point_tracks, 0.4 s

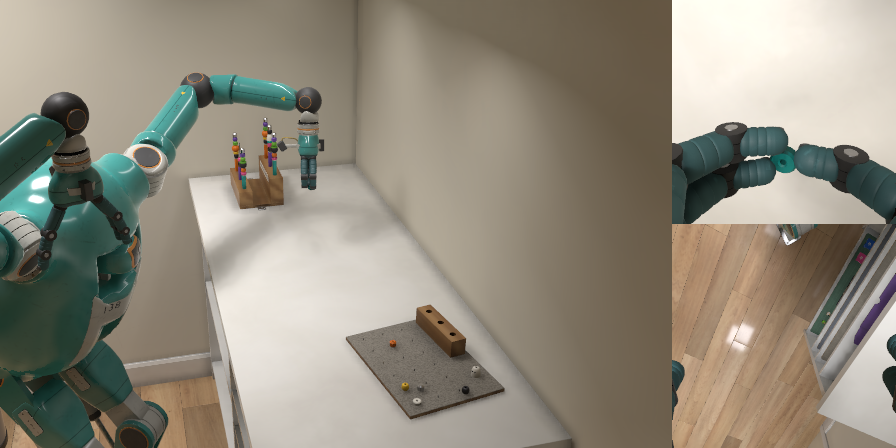R -429 40 1325, -1 90 43, 71 -30 64, 126, tips 0 -75 146, 12 74 147, -12 74 147. L -73 -97 2100, 0 97 24, -3 -24 97, 7, tips 0 15 129, 12 -6 129, -12 -12 133. Base. Camera 1772, 0 -90 -43
0: (74.0, 181.2, 1.273)
1: (42.8, 260.4, 1.278)
2: (121.5, 233.4, 1.371)
3: (0.000, -0.075, 0.146)
4: (0.012, 0.074, 0.147)
5: (-0.012, 0.074, 0.147)
10: (307.5, 143.1, 2.070)
11: (308.0, 186.3, 2.113)
12: (307.9, 188.3, 2.087)
13: (0.000, 0.015, 0.129)
14: (0.012, -0.006, 0.129)
15: (-0.012, -0.012, 0.133)
base: (0.000, 0.000, 0.000)

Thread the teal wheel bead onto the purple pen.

0: (74.3, 182.1, 1.272)
1: (43.0, 261.3, 1.277)
2: (121.8, 234.1, 1.370)
10: (307.8, 143.2, 2.069)
11: (308.2, 186.7, 2.108)
12: (308.2, 188.2, 2.089)
13: (0.000, 0.011, 0.127)
15: (-0.012, -0.007, 0.130)
base: (0.001, -0.001, 0.000)
